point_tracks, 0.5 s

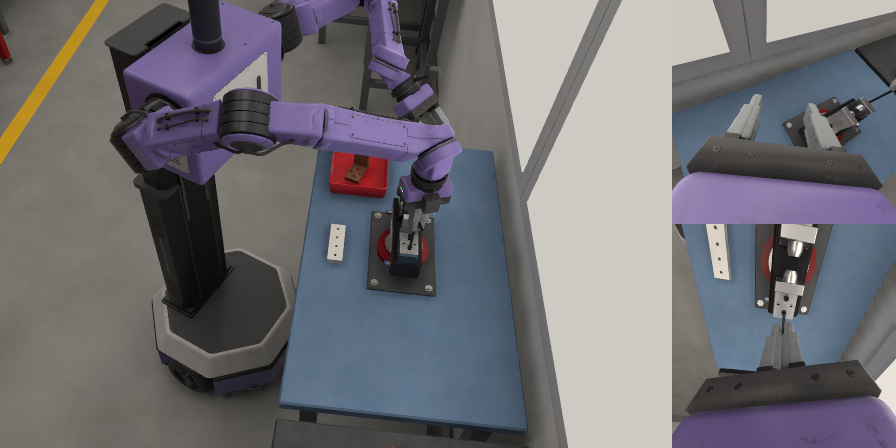R 167 -4 1212, -6 64 76, 97 -15 20, 4. L 240 -197 1359, 58 81 12, -66 55 -52, 60. Base. Camera 1980, 7 -64 -76
0: (425.8, 180.8, 1.121)
1: (409.8, 222.0, 1.210)
2: (420.9, 220.3, 1.215)
10: (409.2, 95.1, 1.345)
11: (428.3, 146.4, 1.339)
12: (447.7, 130.3, 1.380)
base: (0.000, 0.000, 0.000)

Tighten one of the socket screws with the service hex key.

0: (426.2, 181.7, 1.119)
1: (410.5, 221.6, 1.211)
2: (420.3, 222.0, 1.212)
10: (409.6, 95.4, 1.344)
11: (428.7, 146.8, 1.339)
12: (448.0, 130.6, 1.380)
